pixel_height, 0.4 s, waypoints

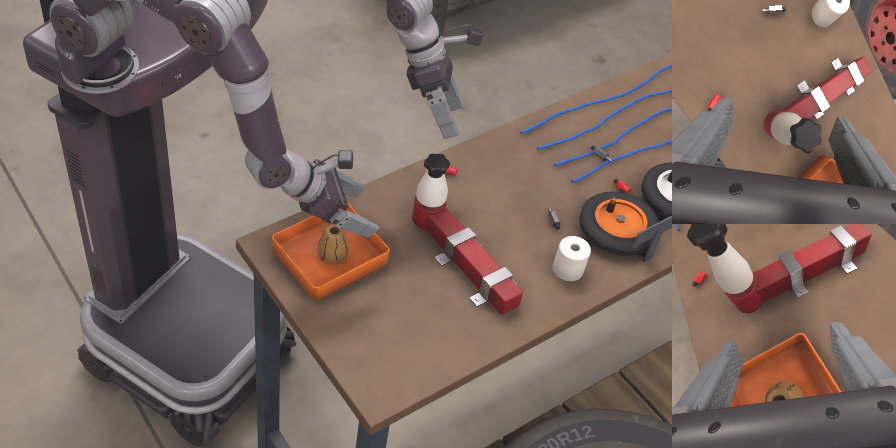R 105 1320 1200, 73 66 18, 24 1 -97, 86. L 268 1242 1364, 42 86 -29, -19 -23 -96, 94. Base. Camera 1461, 3 75 66, 100 -5 0

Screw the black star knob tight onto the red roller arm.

R360209142500499500500 L455105229488494484500 B500500500
